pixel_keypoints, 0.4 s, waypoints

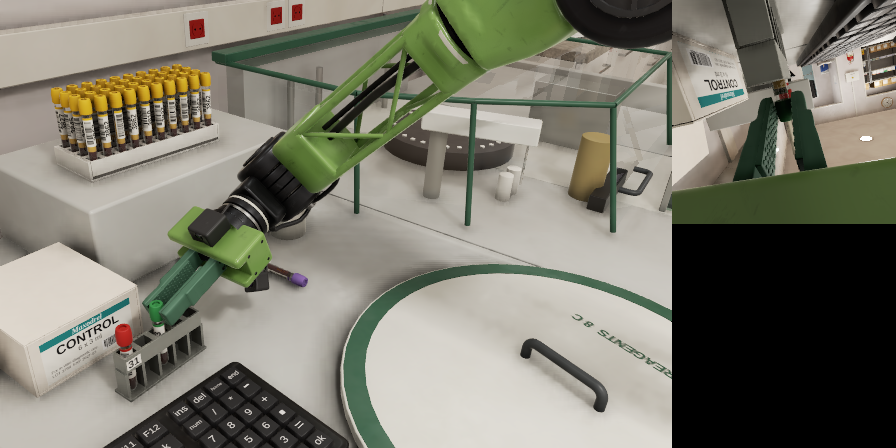R -197 101 644, -53 67 -52, 83 29 -47, 16. Camera 479, 4 -88 -47

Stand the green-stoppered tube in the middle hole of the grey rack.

R388529502312637497325647509
